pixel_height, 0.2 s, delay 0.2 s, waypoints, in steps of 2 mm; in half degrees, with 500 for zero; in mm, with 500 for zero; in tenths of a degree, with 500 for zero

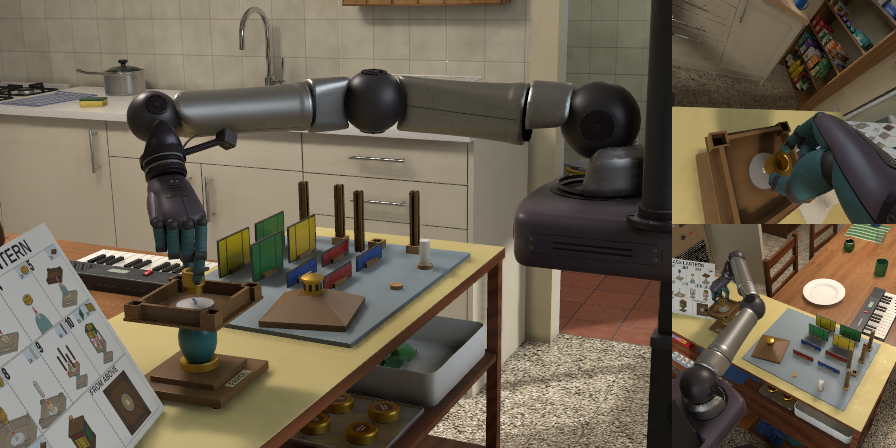R -215 429 1378, 1 100 -1, 37 -1 -93, 15, tips 15 26 124, 15 68 125, 6 45 62, -10 42 56, -22 41 51. Base. Camera 1460, -1 26 97, 100 3 0

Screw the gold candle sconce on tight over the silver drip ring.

R192279509500501500485t501512497i502488497m500499501r500500501l500500500 B500500500
